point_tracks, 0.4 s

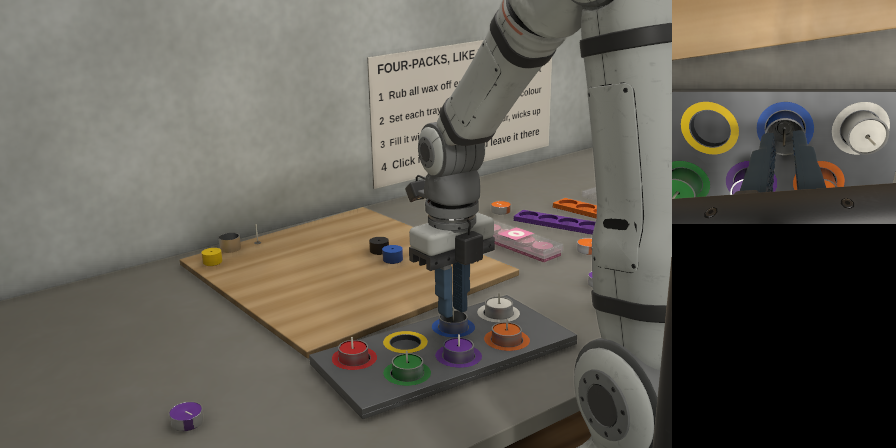R 161 111 1051, 6 94 34, 85 -23 48, 16. Base. Camera 529, -6 -94 -35
0: (451.0, 222.1, 1.009)
1: (441.6, 307.1, 1.042)
2: (461.7, 299.9, 1.059)
base: (0.000, 0.000, 0.000)

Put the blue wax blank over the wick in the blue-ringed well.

0: (450.9, 215.8, 1.006)
1: (432.8, 304.3, 1.032)
2: (470.0, 291.1, 1.063)
